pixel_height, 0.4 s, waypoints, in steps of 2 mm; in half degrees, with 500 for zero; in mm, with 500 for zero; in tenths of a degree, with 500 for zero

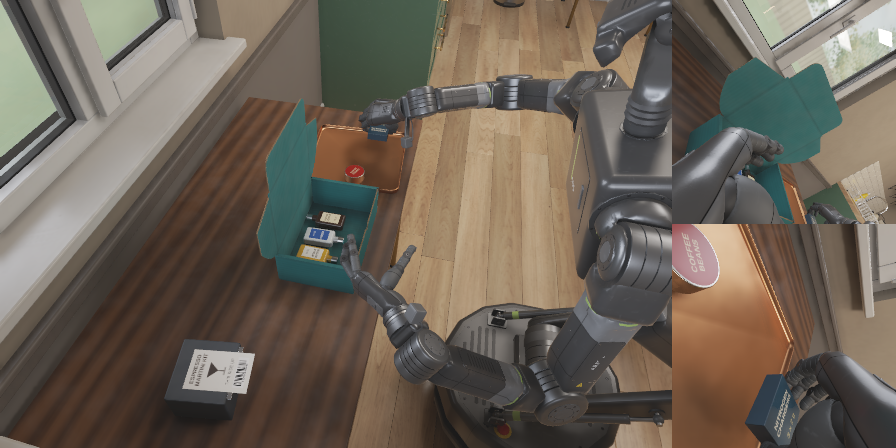R 117 815 1152, 8 83 55, -97 -5 22, 53, tips 15 15 124, 21 83 125, 4 84 125, -12 78 122, -27 80 109. L 75 683 587, 24 -13 96, 97 -3 -24, 96, tips 15 12 123, 21 -106 124, 4 -106 125, -13 -107 122, -28 -104 102. Base. Camera 1590, -1 73 69, 100 2 0

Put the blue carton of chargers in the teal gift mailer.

R379122403500500500485t500512498i500491499m500494499r500500500l500500500 L379245453500500500500 B500500500
